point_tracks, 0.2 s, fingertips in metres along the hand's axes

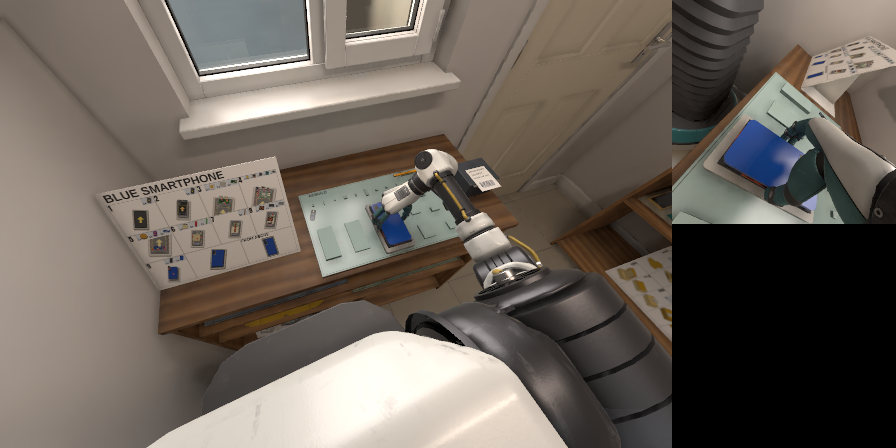R 178 -10 788, 0 52 85, -96 25 -16, 72, tips 15 4 125, 24 91 125, 6 91 125, -10 43 56, -22 41 51. Base. Camera 708, 0 -53 -85
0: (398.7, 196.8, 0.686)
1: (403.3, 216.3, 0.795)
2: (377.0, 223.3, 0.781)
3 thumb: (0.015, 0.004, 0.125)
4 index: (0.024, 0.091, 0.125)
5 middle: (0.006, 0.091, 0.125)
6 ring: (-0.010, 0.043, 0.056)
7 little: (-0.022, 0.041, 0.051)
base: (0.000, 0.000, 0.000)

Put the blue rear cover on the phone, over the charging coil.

0: (398.6, 197.0, 0.686)
1: (403.3, 216.4, 0.796)
2: (376.9, 223.4, 0.782)
3 thumb: (0.015, 0.002, 0.125)
4 index: (0.024, 0.092, 0.125)
5 middle: (0.006, 0.092, 0.125)
6 ring: (-0.010, 0.043, 0.055)
7 little: (-0.021, 0.041, 0.052)
